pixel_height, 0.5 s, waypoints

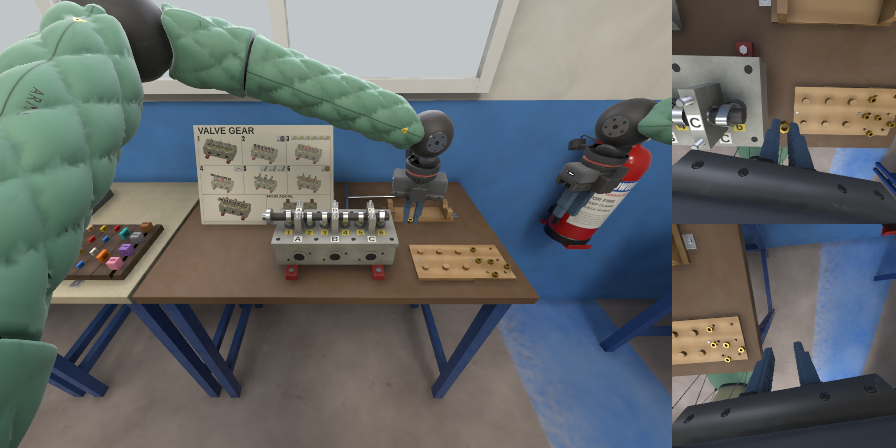R 556 379 506, 0 100 0, 99 0 14, 28. L 181 397 500, 0 100 0, 98 0 -21, 12. Base. Head 0 39. Camera 531, 0 64 77, 100 0 0

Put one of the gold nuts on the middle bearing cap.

L355193188500441500488 B500500500
